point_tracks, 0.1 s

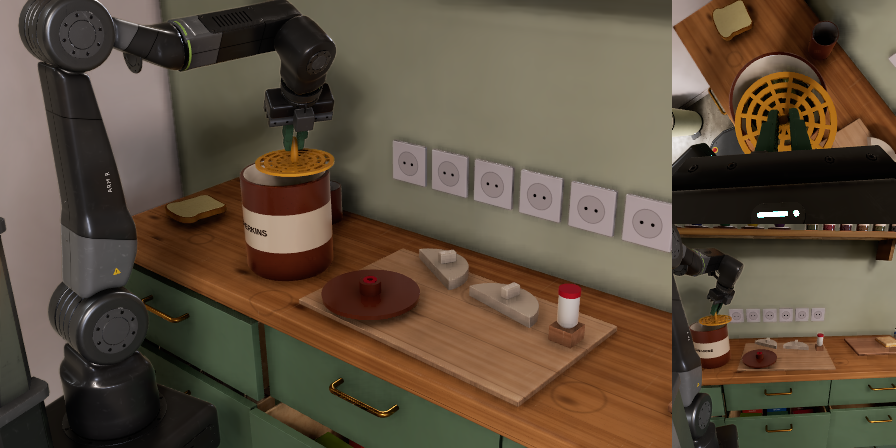R -76 -147 1514, -13 58 80, 95 -15 26, 12. Camera 718, -4 -92 -40
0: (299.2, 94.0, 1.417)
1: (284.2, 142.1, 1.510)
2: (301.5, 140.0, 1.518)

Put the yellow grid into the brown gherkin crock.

0: (296.6, 94.4, 1.425)
1: (285.2, 141.8, 1.519)
2: (295.9, 140.5, 1.524)
